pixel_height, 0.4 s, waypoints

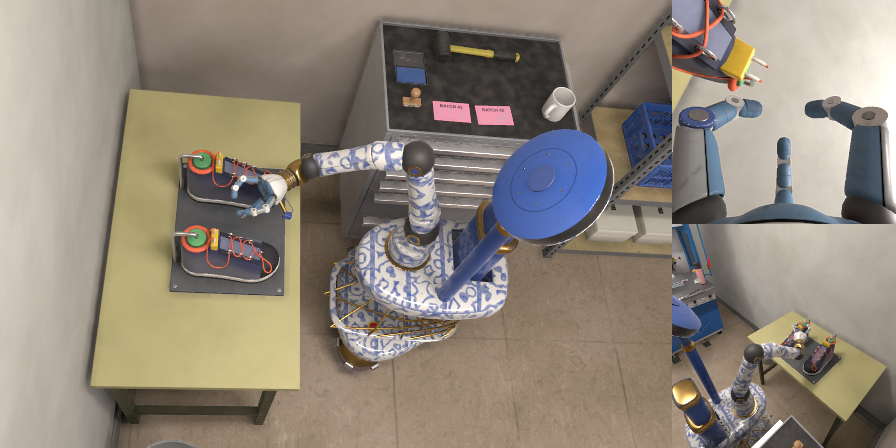R 18 1695 861, -78 -5 -62, 2 -100 5, 53, tips 0 -35 138, 29 17 138, -29 17 138. Base. Camera 1962, 15 89 44, 99 -17 0

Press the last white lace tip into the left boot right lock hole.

R259190296501500500506t500497501i503502501m497502501 B500500500
